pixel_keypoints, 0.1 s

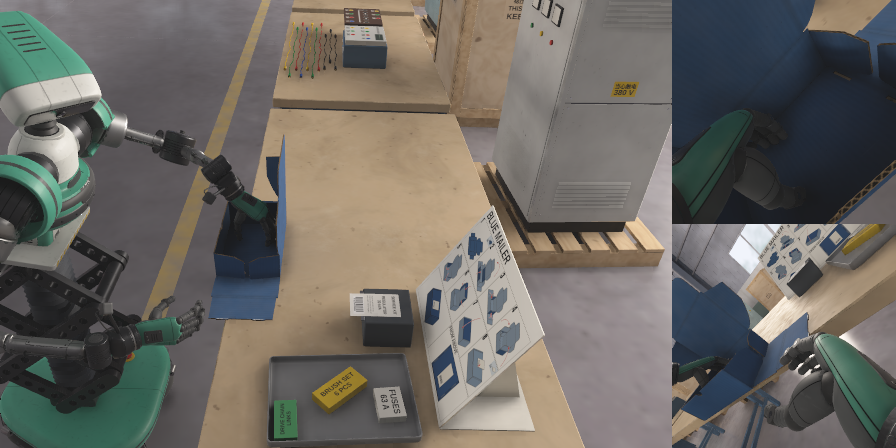R -366 190 1464, 27 -47 84, 96 16 -22, 57, tips 15 13 124, 21 85 126, 4 85 125, -12 85 121, -27 86 109. L -227 41 1688, -6 82 57, -97 -17 15, 67, tips 15 -6 125, 21 -87 125, 4 -88 125, -12 -89 121, -27 -91 109. Base. Camera 1012, 4 -82 -56

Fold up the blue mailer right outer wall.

R328676520338624518368635517t500496500i500500500m500500500r500500500l500500500 L420474506402521505435533506t500500500i500500500m500482502r500500500l500500500
